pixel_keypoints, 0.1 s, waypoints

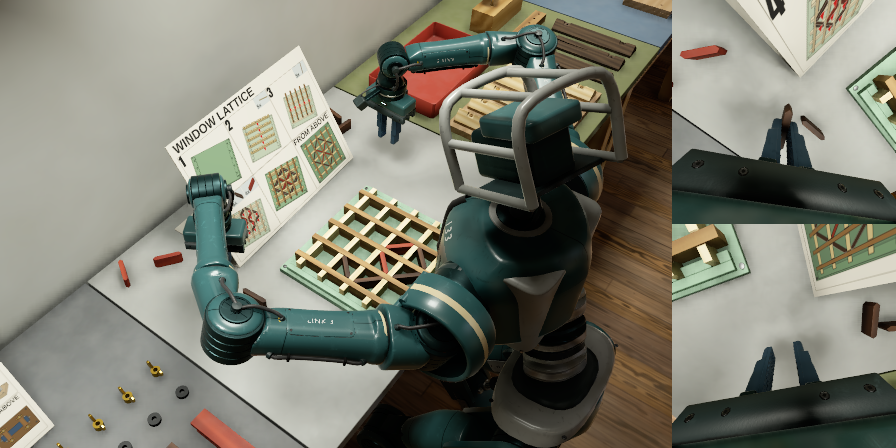R 123 -210 1654, 1 68 74, -74 -49 46, 27. L -224 84 1385, 1 67 74, 100 7 -7, 9. Base. Camera 1161, -1 -67 -74

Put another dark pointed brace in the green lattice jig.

R553305500 L405489509417550509407550508 B501500500
